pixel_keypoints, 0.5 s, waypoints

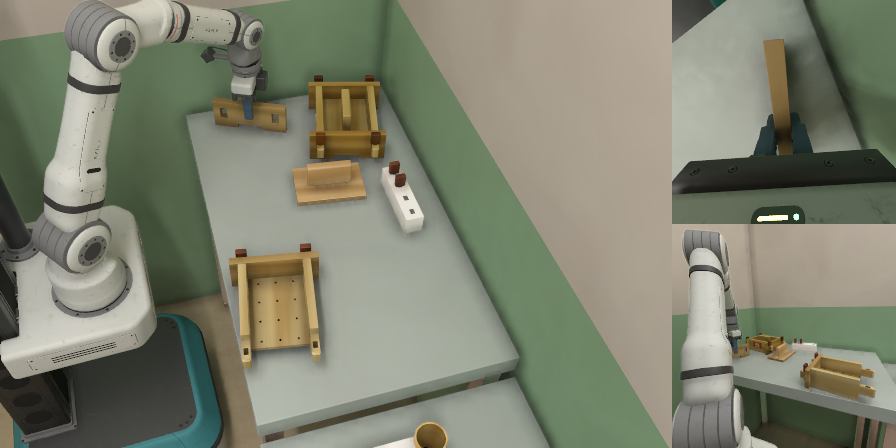R -202 -266 1653, -3 64 77, 14 -76 64, 15. Base. Camera 1152, 3 -64 -77

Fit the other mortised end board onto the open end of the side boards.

R410251434413322441414313436
